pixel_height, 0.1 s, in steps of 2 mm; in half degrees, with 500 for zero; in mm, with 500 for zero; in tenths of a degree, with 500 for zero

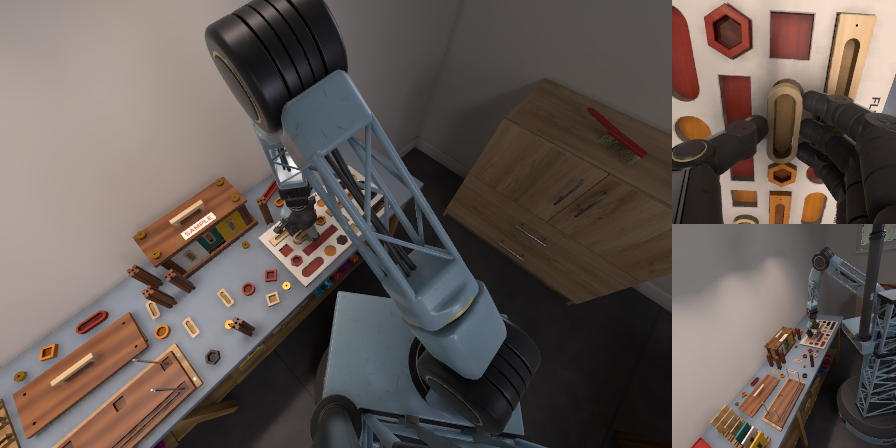R -115 893 465, -1 100 0, -71 0 70, 29, tips 0 -27 176, 30 25 178, 0 25 178, -30 24 178. Base. Camera 1723, 0 87 49, 100 0 0

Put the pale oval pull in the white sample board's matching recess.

R302231412500499500485t500509497i500494499m500495499r500495499 B500500500
